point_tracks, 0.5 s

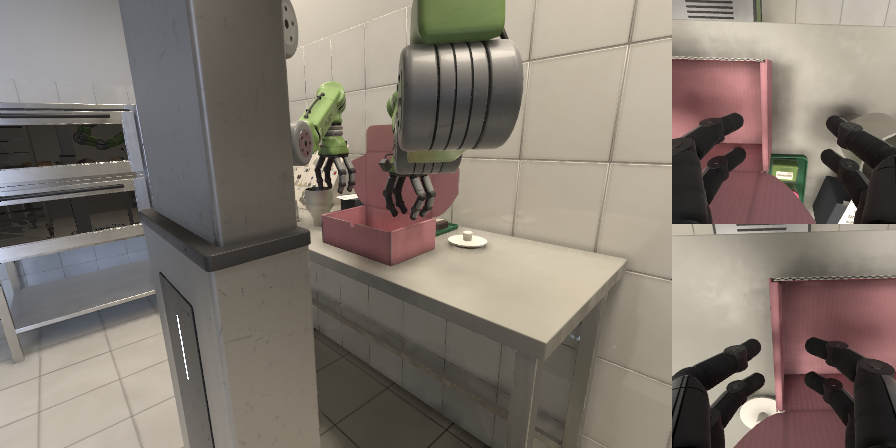R 179 -31 845, 6 96 27, -64 -17 75, 40, tips 18 -28 147, 18 28 147, -18 28 147, -18 -28 147. L -3 -114 1044, 4 97 26, -64 -17 75, 76, tips 18 46 147, 18 -45 147, -18 -45 147, -18 45 147. Base. Camera 315, -4 -97 -26
0: (407.2, 161.1, 0.812)
1: (417.5, 212.0, 0.823)
2: (398.0, 208.5, 0.868)
3: (0.018, -0.028, 0.147)
4: (0.018, 0.028, 0.147)
5: (-0.018, 0.028, 0.147)
6: (-0.018, -0.028, 0.147)
10: (332.4, 145.2, 1.013)
11: (324.2, 184.2, 1.080)
12: (344.3, 187.1, 1.008)
13: (0.018, 0.046, 0.147)
14: (0.018, -0.045, 0.147)
15: (-0.018, -0.045, 0.147)
16: (-0.018, 0.045, 0.147)
base: (0.000, 0.000, 0.000)

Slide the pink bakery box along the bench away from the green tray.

0: (406.2, 160.7, 0.811)
1: (416.7, 211.7, 0.821)
2: (397.1, 208.2, 0.866)
3: (0.018, -0.029, 0.147)
4: (0.018, 0.029, 0.147)
5: (-0.018, 0.029, 0.147)
6: (-0.018, -0.029, 0.147)
10: (331.4, 145.0, 1.012)
11: (323.3, 184.0, 1.078)
12: (343.5, 186.9, 1.007)
13: (0.018, 0.046, 0.146)
14: (0.018, -0.046, 0.146)
15: (-0.018, -0.046, 0.146)
16: (-0.018, 0.046, 0.146)
base: (0.008, -0.003, -0.002)
